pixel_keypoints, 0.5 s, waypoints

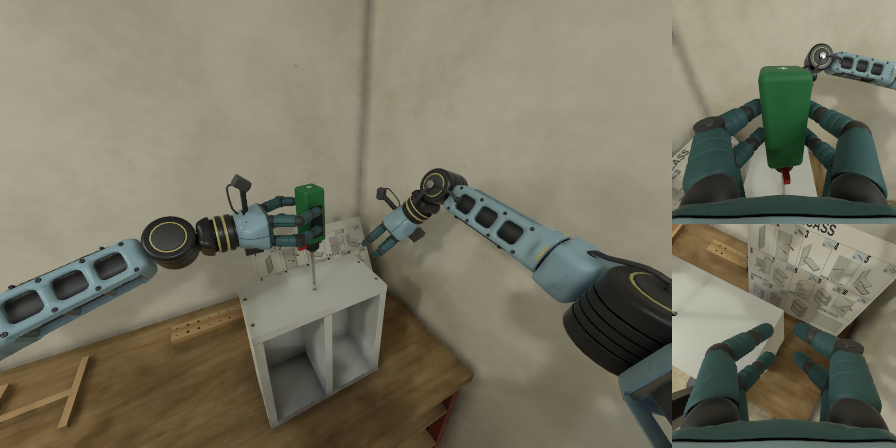R 96 51 638, -51 55 66, 55 -38 75, 20, tips 18 -18 131, 19 18 131, -19 18 131, -19 -19 131. L -50 -15 477, 87 -20 45, 49 40 -77, 35, tips 18 25 130, 19 -26 131, -19 -26 131, -19 25 130. Base. Head -1 27. Camera 681, 0 -89 -45

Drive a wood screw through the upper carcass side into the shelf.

R570489499534533503539525495t500500501i500500500m500500500r500500500 L409514515478500526469488502t501460478i500556451m500556451r500445454 B500500500
